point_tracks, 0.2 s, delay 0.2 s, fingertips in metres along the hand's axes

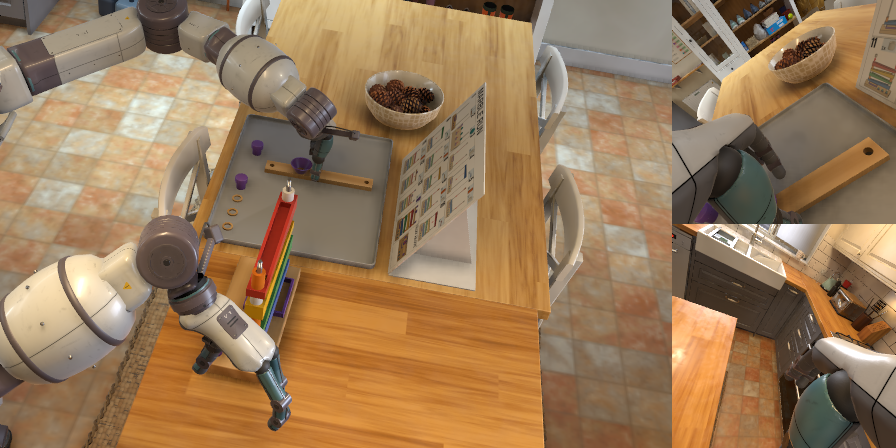R -140 239 1317, -12 75 66, 84 42 -33, 119, tips 21 -14 152, 30 130 154, 6 130 155. L -43 -141 2147, -13 74 66, -13 64 -75, 29, tips 22 -24 154, 22 -92 155, 9 -54 93. Base. Camera 1345, 12 -75 -65
0: (243.7, 332.4, 1.238)
1: (201.2, 364.5, 1.340)
2: (278.5, 410.6, 1.294)
3 thumb: (0.021, -0.014, 0.152)
4 index: (0.030, 0.130, 0.154)
5 middle: (0.006, 0.130, 0.155)
10: (322.7, 122.6, 2.068)
11: (315.3, 169.9, 2.129)
12: (318.3, 157.8, 2.165)
13 thumb: (0.022, -0.024, 0.154)
14 index: (0.022, -0.092, 0.155)
15 middle: (0.009, -0.054, 0.093)
base: (0.000, 0.000, 0.000)

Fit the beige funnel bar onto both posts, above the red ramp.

0: (243.2, 332.6, 1.238)
1: (200.8, 364.6, 1.339)
2: (278.1, 410.7, 1.294)
10: (321.6, 129.5, 2.081)
11: (314.3, 176.4, 2.141)
12: (317.4, 164.2, 2.178)
14 index: (0.021, -0.092, 0.155)
